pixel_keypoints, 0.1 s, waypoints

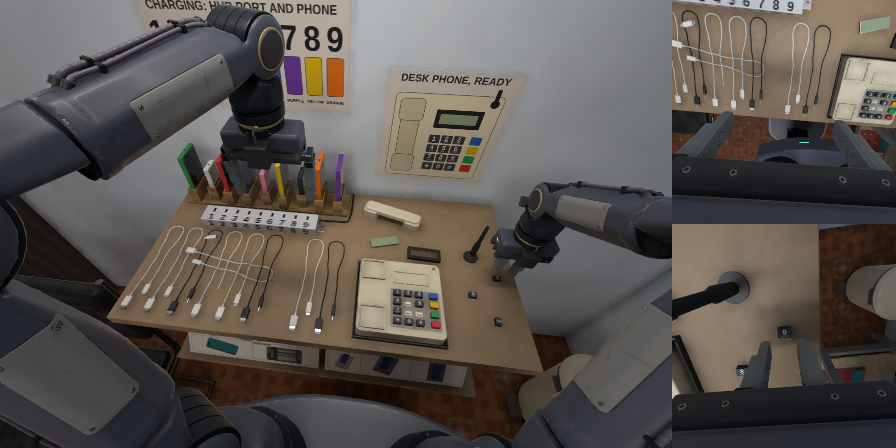R 396 110 705, 0 66 75, 99 11 -9, 28. L -104 -59 510, 0 66 75, 99 9 -8, 110. Base. Camera 1511, 0 -66 -75

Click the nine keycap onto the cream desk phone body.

R691521503656566504677570503 L425352500 B501500500
